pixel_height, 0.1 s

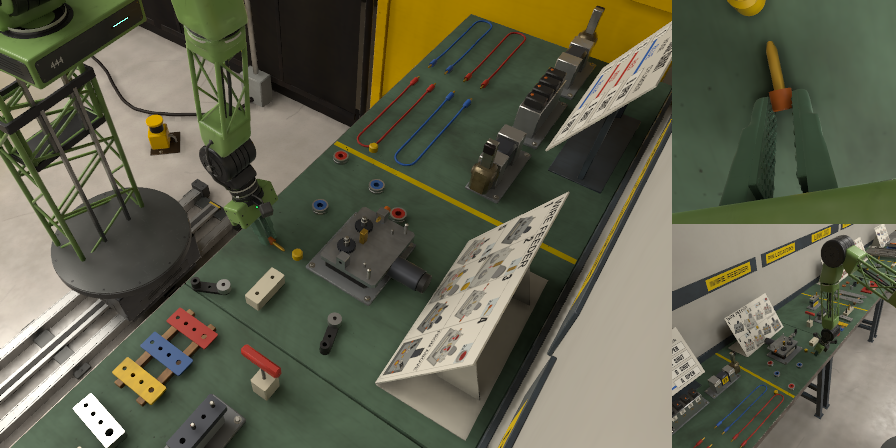R -140 1037 797, 31 92 -23, -60 0 -80, 14. Base. Camera 1040, 1 77 63, 100 -1 0

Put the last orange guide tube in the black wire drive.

R269239008500500500486
